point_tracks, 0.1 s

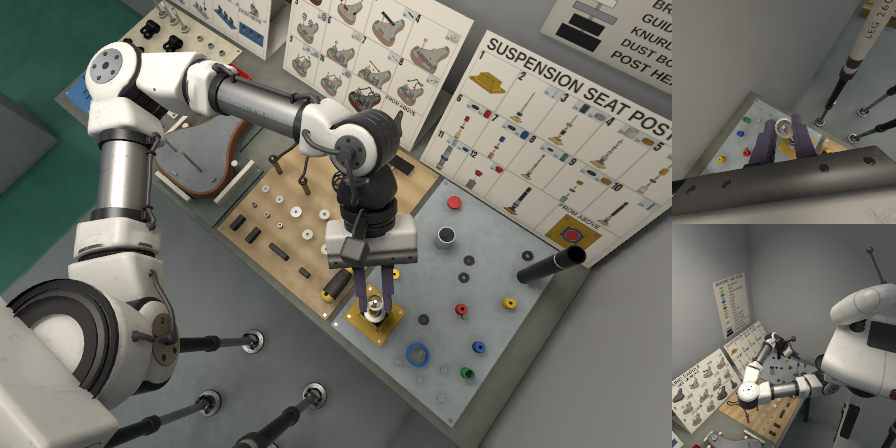R 55 107 510, 10 88 45, -99 8 8, 22. Base. Camera 790, -9 -31 -95
0: (368.8, 223.9, 0.456)
1: (389.3, 298.9, 0.509)
2: (359.1, 300.7, 0.512)
base: (0.000, 0.000, 0.000)

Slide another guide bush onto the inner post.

0: (368.8, 232.1, 0.491)
1: (380.8, 301.8, 0.544)
2: (367.2, 302.7, 0.546)
